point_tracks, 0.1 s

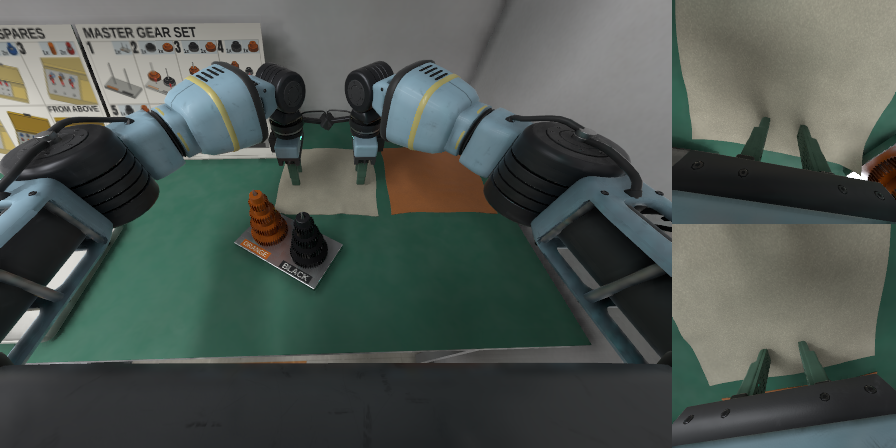R 63 -132 584, 0 58 81, 0 -81 58, 40. L -102 -130 584, 0 58 81, 0 81 -58, 39. Base. Head 0 54. Camera 1236, 0 -58 -81
0: (363.8, 130.0, 0.487)
1: (359.9, 180.4, 0.567)
2: (358.4, 164.8, 0.602)
10: (287.8, 131.1, 0.487)
11: (294.6, 181.2, 0.567)
12: (297.0, 165.8, 0.602)
base: (0.000, 0.000, 0.000)
head: (-0.001, 0.950)

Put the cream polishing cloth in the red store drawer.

0: (363.6, 131.2, 0.489)
1: (359.8, 181.2, 0.569)
2: (358.3, 165.6, 0.604)
10: (288.1, 132.8, 0.490)
11: (294.8, 182.4, 0.571)
12: (297.2, 167.0, 0.605)
